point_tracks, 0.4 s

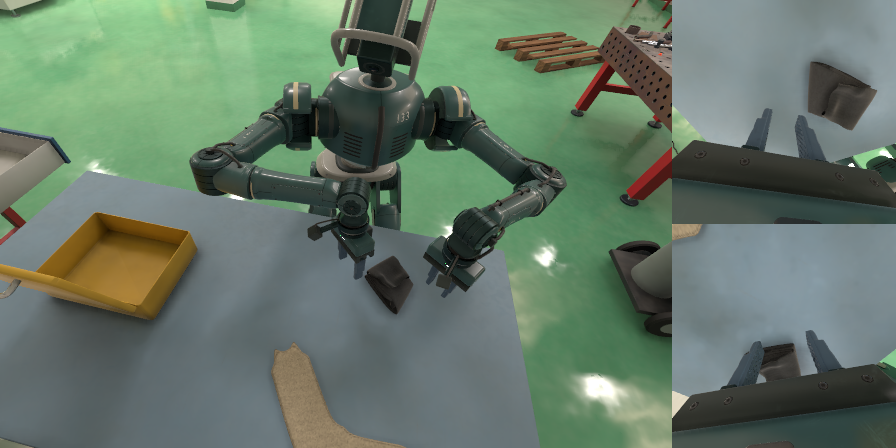R 35 97 752, -1 72 69, -50 -60 62, 60. L 239 143 721, -7 65 76, -66 -60 45, 34. Base. Camera 735, 6 -65 -76
0: (351.4, 227.9, 0.669)
1: (358.3, 274.6, 0.727)
2: (341.0, 252.1, 0.777)
10: (456.3, 255.1, 0.630)
11: (428.4, 276.7, 0.733)
12: (447.0, 292.5, 0.709)
base: (0.000, 0.000, 0.000)

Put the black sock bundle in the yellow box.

0: (380.9, 225.3, 0.701)
1: (385.9, 270.9, 0.757)
2: (366.9, 249.0, 0.809)
10: (508.5, 263.8, 0.620)
11: (472.2, 285.7, 0.721)
12: (494.4, 299.7, 0.700)
